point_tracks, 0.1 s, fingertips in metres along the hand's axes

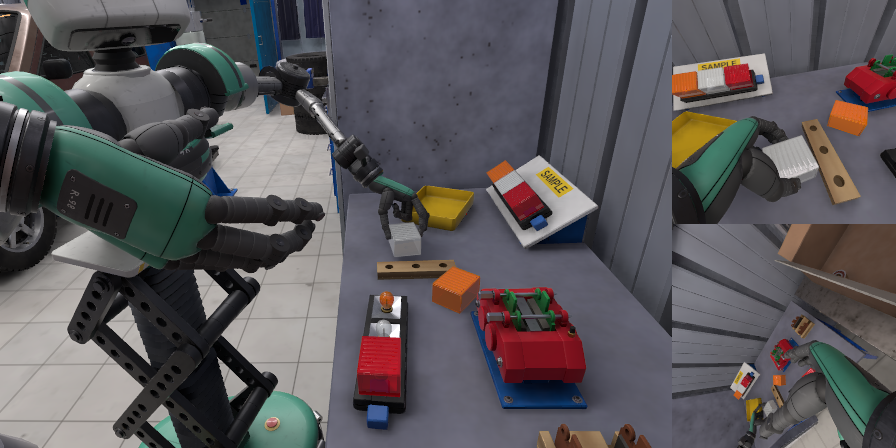R -64 -44 332, 48 -30 83, 71 69 -16, 96, tips 15 -12 123, 21 106 124, 4 106 125, -13 107 122, -28 104 102. L 151 18 948, 8 99 -7, -100 8 -1, 53, tips 15 -14 125, 24 -81 126, 6 -82 125, -10 -40 60, -21 -40 54. Base. Camera 513, -8 -89 -45
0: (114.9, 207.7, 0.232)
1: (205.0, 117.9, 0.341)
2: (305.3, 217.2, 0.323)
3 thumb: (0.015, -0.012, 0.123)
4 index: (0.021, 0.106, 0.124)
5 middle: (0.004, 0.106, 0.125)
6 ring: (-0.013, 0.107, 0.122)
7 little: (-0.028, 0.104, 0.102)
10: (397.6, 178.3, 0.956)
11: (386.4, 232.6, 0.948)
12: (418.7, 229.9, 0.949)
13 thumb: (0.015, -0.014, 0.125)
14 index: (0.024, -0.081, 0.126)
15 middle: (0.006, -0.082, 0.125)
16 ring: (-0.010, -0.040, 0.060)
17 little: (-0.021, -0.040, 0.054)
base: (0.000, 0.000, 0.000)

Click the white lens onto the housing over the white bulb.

0: (113.7, 207.6, 0.232)
1: (204.2, 117.8, 0.340)
2: (304.6, 217.1, 0.322)
10: (397.3, 163.3, 0.926)
11: (389.1, 219.0, 0.918)
12: (415.8, 216.8, 0.918)
13 thumb: (0.019, -0.058, 0.111)
14 index: (0.022, -0.057, 0.121)
15 middle: (0.006, -0.059, 0.119)
16 ring: (-0.010, -0.041, 0.057)
17 little: (-0.021, -0.040, 0.053)
